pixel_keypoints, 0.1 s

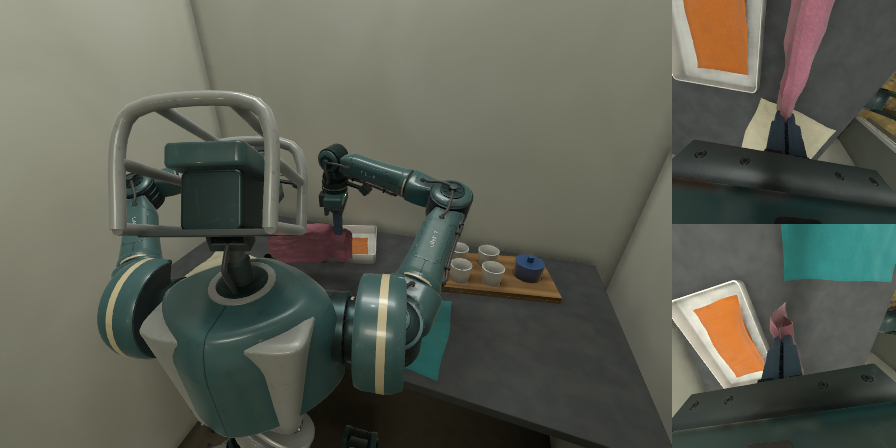R 7 15 909, 7 87 50, -17 50 -85, 2. L -181 10 943, 6 86 50, -18 50 -84, 2. Base. Camera 635, -6 -87 -49

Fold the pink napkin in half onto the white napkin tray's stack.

R502444524505498522505502531 L436443521442498528443495520
